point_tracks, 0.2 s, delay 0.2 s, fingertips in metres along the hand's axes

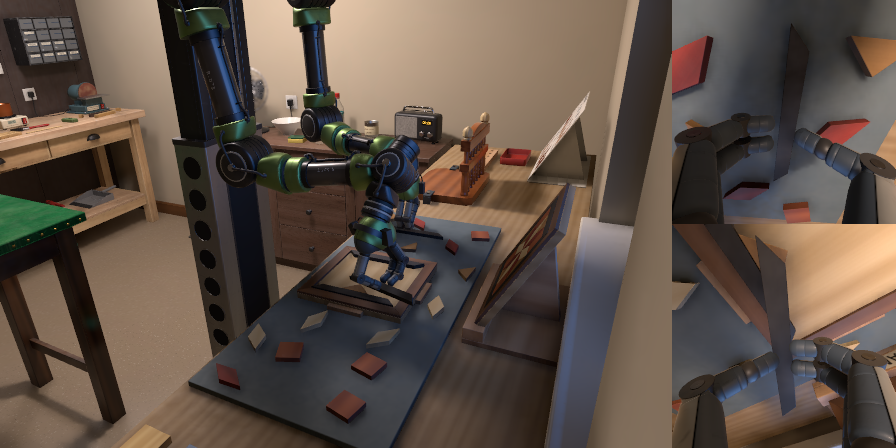R 95 128 974, 17 93 32, 80 -32 51, 10, tips 0 -13 129, 12 14 131, -12 14 131. L 204 6 1343, 5 92 39, 44 -37 82, 18, tips 0 19 129, 12 -17 131, -12 -17 130. Base. Camera 581, -5 -92 -39
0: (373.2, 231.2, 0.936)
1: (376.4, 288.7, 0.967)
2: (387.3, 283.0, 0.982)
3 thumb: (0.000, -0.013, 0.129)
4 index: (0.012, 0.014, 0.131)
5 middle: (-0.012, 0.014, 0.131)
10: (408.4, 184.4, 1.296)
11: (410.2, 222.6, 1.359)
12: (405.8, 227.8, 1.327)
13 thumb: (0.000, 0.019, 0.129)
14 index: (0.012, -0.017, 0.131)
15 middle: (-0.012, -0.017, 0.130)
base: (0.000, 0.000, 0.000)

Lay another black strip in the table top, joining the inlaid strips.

0: (389.5, 229.8, 0.958)
1: (389.3, 284.6, 0.996)
2: (390.5, 279.8, 1.013)
3 thumb: (0.000, -0.010, 0.127)
4 index: (0.012, 0.011, 0.130)
5 middle: (-0.012, 0.011, 0.130)
10: (408.2, 184.3, 1.296)
11: (410.0, 222.5, 1.359)
12: (405.6, 227.6, 1.327)
13 thumb: (0.000, 0.018, 0.129)
14 index: (0.012, -0.018, 0.131)
